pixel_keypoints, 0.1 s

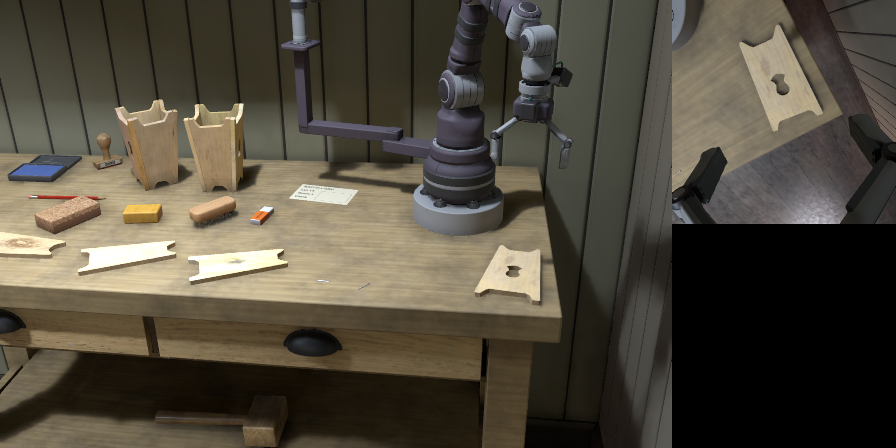R 299 -94 1183, 4 90 44, 89 17 -42, 92. Camera 648, -4 -90 -44

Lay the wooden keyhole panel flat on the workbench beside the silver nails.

R689365540649464535719477541
